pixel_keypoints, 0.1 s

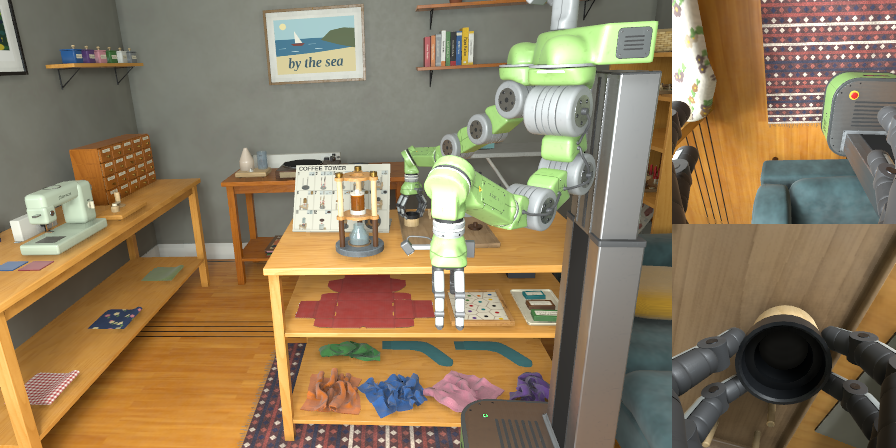R 329 -42 2147, 5 95 31, -94 15 -30, 51, tips 19 -34 146, 18 33 146, -18 33 146, -18 -34 146. L 222 160 989, 5 95 30, 14 -31 94, 126, tips 18 74 147, 18 -74 147, -18 -74 147, -18 74 147. Base. Camera 685, -5 -95 -31

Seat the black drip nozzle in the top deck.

R574442499579481498569484500t500522493i500468490m500469490r500532489 L610534500
